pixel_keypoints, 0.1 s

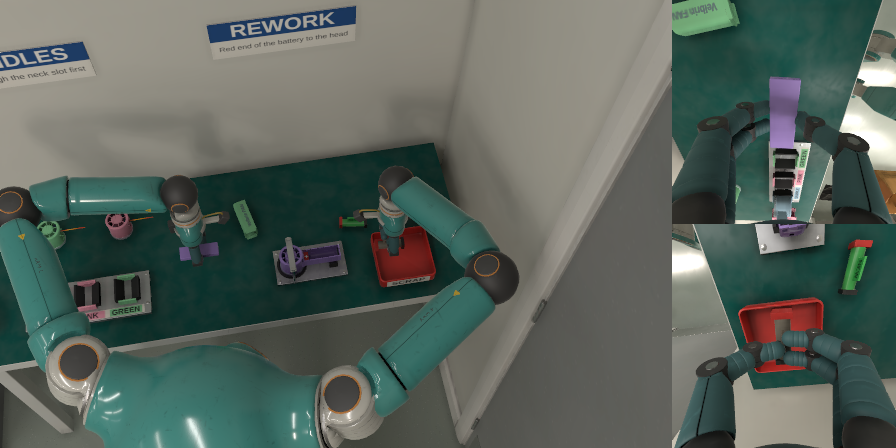R 120 37 1739, 0 50 87, -10 -86 50, 0, tips 0 -8 129, 12 6 131, -12 6 130. L -302 58 1700, 0 50 87, 17 86 -49, 22, tips 0 19 144, 12 -20 146, -12 -20 146. Base. Camera 2429, 0 -49 -87

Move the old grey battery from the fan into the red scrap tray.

R564488509561534508560522508t500521482i500481485m500481485 L353497500363546502362530498t500465480i500532484m500531485 B500500500
